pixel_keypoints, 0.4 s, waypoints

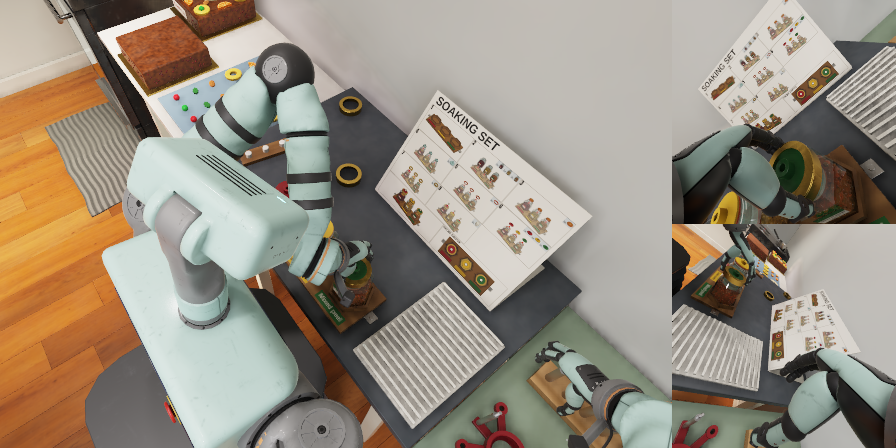R 345 253 669, -2 54 84, -9 -84 54, 67, tips 13 0 104, 20 79 106, 6 79 106. L 36 96 863, -2 54 84, -68 62 -41, 63, tips 13 -4 105, 20 -81 106, 5 -80 105. Base. Camera 1745, 2 -54 -84

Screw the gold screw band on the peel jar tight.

R754706500726781498704693502t500500500i500500500m500501500 L520523502500571516532563487t501476497i499513500m500513499 B500500500
